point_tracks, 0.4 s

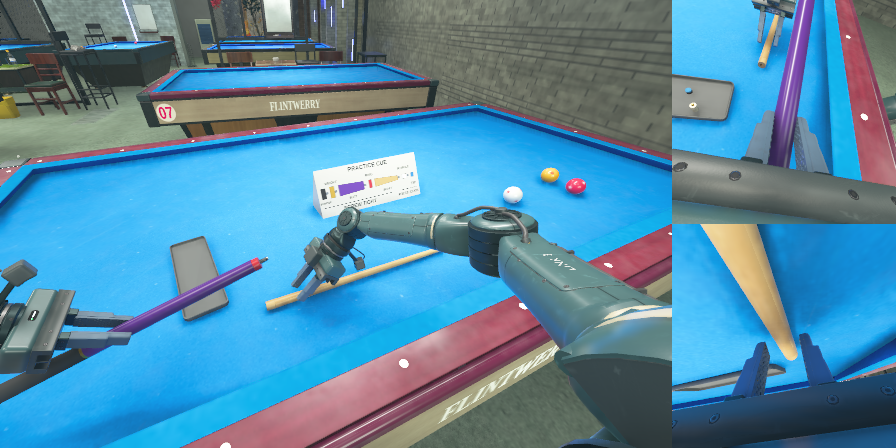R -87 157 679, -61 76 21, 41 54 -74, 35. L -347 172 460, 76 25 60, 41 53 -74, 23. Base. Head -24 36. Camera 556, 0 -81 -59
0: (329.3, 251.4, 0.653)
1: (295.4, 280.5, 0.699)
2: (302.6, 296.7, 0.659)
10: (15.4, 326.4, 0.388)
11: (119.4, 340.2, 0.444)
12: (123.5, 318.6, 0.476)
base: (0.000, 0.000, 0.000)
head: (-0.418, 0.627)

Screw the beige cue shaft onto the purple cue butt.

0: (325.4, 258.0, 0.659)
1: (292.1, 286.3, 0.706)
2: (299.0, 302.8, 0.665)
10: (14.7, 326.0, 0.387)
11: (120.0, 334.1, 0.451)
12: (122.0, 323.9, 0.467)
head: (-0.416, 0.627)
